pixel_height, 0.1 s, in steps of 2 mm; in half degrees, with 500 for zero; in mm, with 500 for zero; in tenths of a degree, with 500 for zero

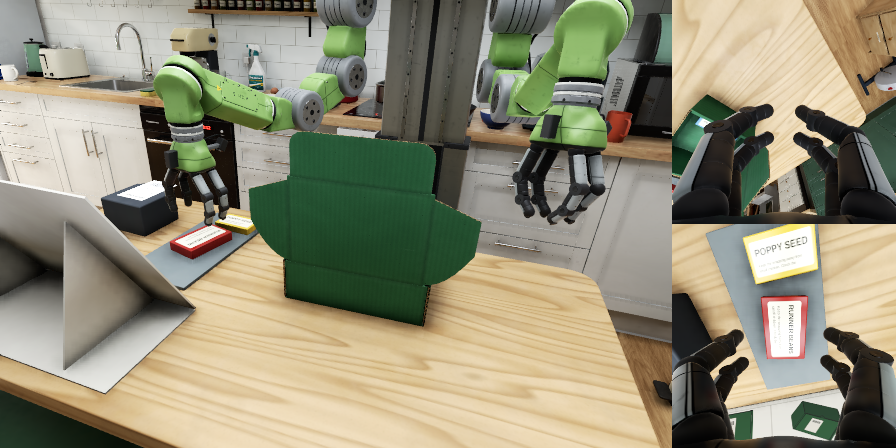R -279 358 791, 0 100 0, 83 0 -56, 89, tips 19 -53 147, 18 53 147, -18 53 147, -18 -52 147. L 322 240 558, -7 98 -20, 45 -15 -88, 23, tips 18 20 146, 18 -20 147, -18 -20 147, -18 20 147. Base. Camera 1309, 1 44 90, 100 -3 0

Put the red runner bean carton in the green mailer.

R199225456500501500501t500500500i500499500m500500500r500501500 L549210534500500500501i500500500m500500500r500500500 B500500500
